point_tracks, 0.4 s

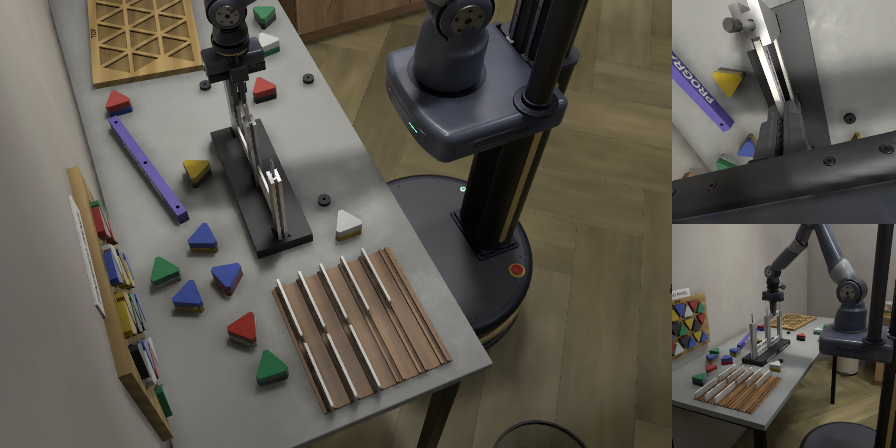R -194 -253 1352, -1 58 81, 93 -30 22, 4. Base. Camera 1167, -1 -57 -82
0: (230.8, 49.0, 1.254)
1: (232.1, 98.0, 1.349)
2: (243.5, 94.9, 1.354)
base: (0.000, 0.000, 0.000)

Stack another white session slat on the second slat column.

0: (240.5, 84.3, 1.330)
1: (239.2, 128.7, 1.424)
2: (248.3, 126.5, 1.429)
